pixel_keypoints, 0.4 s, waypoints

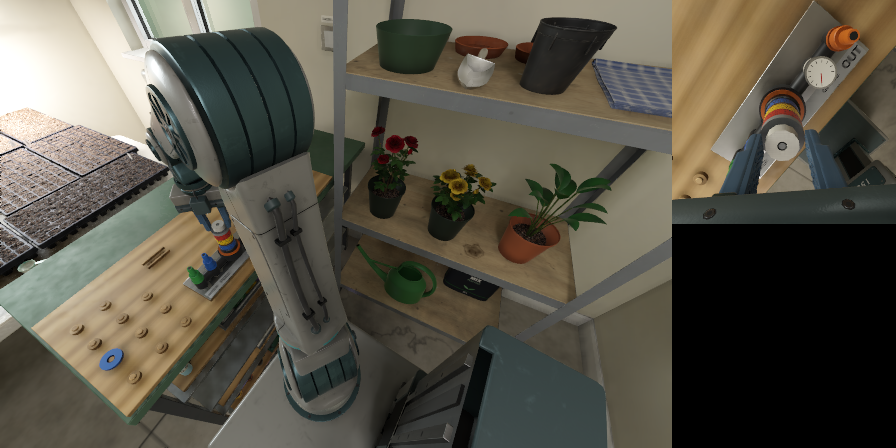R -295 -1 629, 1 67 74, 97 -18 16, 37. Base. Camera 1458, 0 -67 -75

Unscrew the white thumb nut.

R362443499373493520391504479 B500500500
